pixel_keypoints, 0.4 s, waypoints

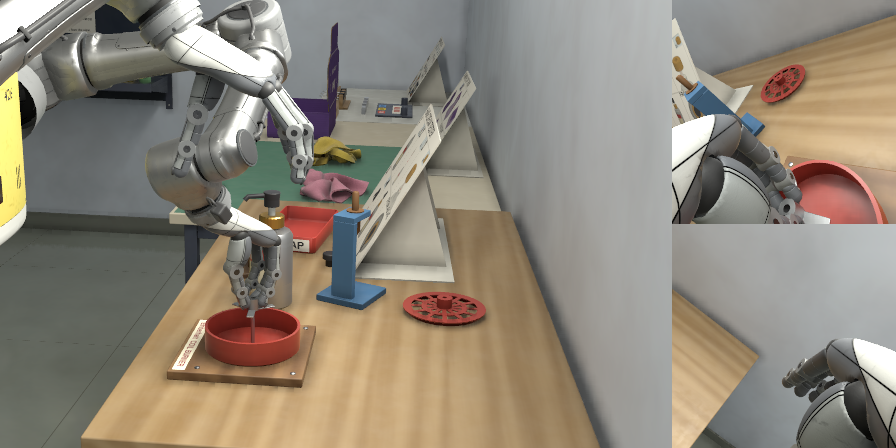R -100 -61 948, -3 96 29, 100 4 -2, 104, tips 9 -10 133, 25 112 135, 7 113 135, -11 113 131. L -121 106 1321, -3 96 29, -74 17 -65, 9, tips 16 -36 134, 25 -61 135, 7 -62 135, -11 -56 131. Base. Camera 577, 3 -96 -29

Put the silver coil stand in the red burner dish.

R403239500 L417510505412629507422625502t498490497i498507497m500504498 B500500500
